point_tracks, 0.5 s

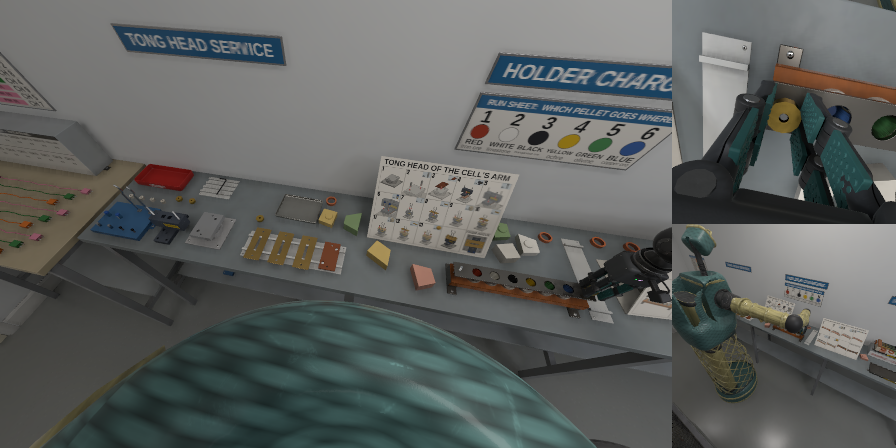R 745 186 708, 1 60 80, -95 -23 18, 26. Base. Camera 1636, 0 -59 -81
0: (634.6, 268.5, 0.612)
1: (603.5, 289.9, 0.703)
2: (585.3, 285.4, 0.712)
base: (0.000, 0.000, 0.000)

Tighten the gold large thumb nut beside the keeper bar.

0: (634.8, 268.5, 0.612)
1: (603.2, 291.7, 0.700)
2: (586.0, 283.7, 0.715)
